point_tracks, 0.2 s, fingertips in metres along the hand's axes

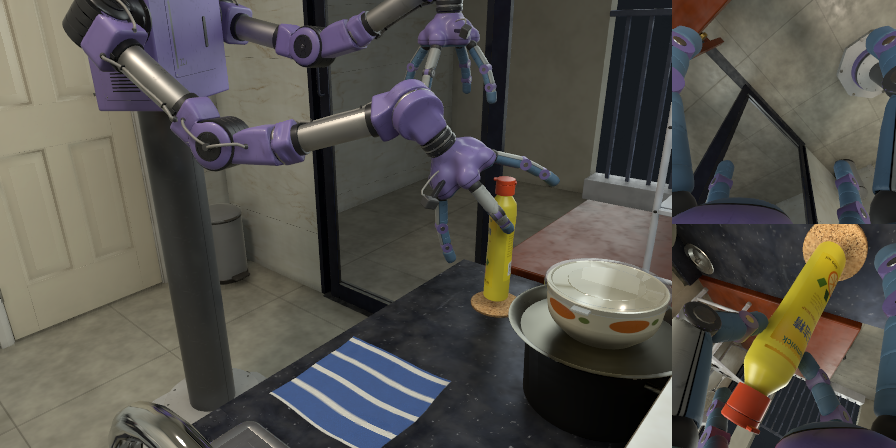R 307 -11 1028, 65 70 30, -3 -36 93, 48, tips 0 -36 178, 117 0 177, 0 32 178, -115 0 177. L 263 -308 1296, 5 93 37, -60 32 -73, 195, tips 0 110 179, 110 0 179, 0 -110 179, -110 0 179. Camera 1320, -5 -93 -37
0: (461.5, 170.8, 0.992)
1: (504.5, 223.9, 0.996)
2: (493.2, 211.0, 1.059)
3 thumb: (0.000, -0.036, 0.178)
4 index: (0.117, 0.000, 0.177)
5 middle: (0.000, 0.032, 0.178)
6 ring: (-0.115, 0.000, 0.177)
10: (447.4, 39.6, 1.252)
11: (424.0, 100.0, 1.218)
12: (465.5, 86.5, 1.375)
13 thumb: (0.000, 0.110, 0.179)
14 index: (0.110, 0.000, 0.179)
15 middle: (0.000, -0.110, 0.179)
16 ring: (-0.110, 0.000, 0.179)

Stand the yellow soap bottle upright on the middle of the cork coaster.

0: (461.2, 171.7, 0.993)
1: (503.0, 223.2, 1.003)
2: (494.2, 213.1, 1.053)
3 thumb: (0.000, -0.021, 0.171)
5 middle: (-0.001, 0.010, 0.168)
6 ring: (-0.116, 0.000, 0.177)
10: (447.3, 39.5, 1.252)
11: (424.0, 100.0, 1.218)
12: (465.4, 86.4, 1.375)
